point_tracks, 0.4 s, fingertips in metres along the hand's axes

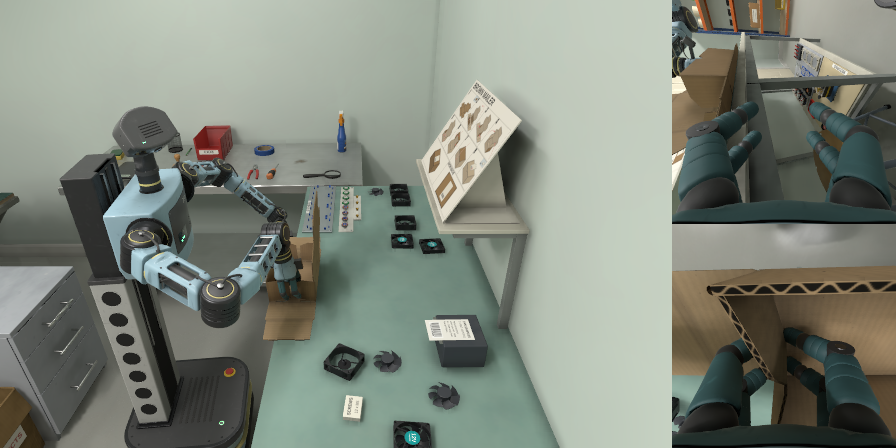R -133 218 1408, 19 86 47, 4 -48 87, 0, tips 21 -9 130, 19 6 127, -19 6 128, -19 -9 129. L -203 122 1774, 21 69 -69, -3 71 70, 52, tips 19 34 131, 19 -34 131, -19 -34 131, -19 35 132. Base. Camera 1698, -3 -87 -49
0: (282.9, 261.4, 1.352)
1: (291.9, 295.1, 1.399)
2: (292.6, 291.1, 1.417)
3 thumb: (0.021, -0.009, 0.130)
4 index: (0.019, 0.006, 0.127)
5 middle: (-0.019, 0.006, 0.128)
6 ring: (-0.019, -0.009, 0.129)
10: (279.3, 232.6, 1.857)
11: (283.7, 260.2, 1.799)
12: (282.8, 247.9, 1.749)
13 thumb: (0.019, 0.034, 0.131)
14 index: (0.019, -0.034, 0.131)
15 middle: (-0.019, -0.034, 0.131)
16 ring: (-0.019, 0.035, 0.132)
base: (0.000, 0.000, 0.000)

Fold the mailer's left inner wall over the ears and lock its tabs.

0: (282.3, 263.6, 1.358)
1: (291.6, 296.8, 1.406)
2: (292.5, 292.8, 1.423)
3 thumb: (0.022, 0.004, 0.126)
4 index: (0.019, -0.010, 0.118)
5 middle: (-0.019, -0.008, 0.120)
6 ring: (-0.019, 0.007, 0.120)
10: (283.6, 215.2, 1.789)
11: (285.5, 246.5, 1.765)
12: (284.0, 238.4, 1.701)
13 thumb: (0.018, 0.034, 0.131)
15 middle: (-0.019, -0.035, 0.131)
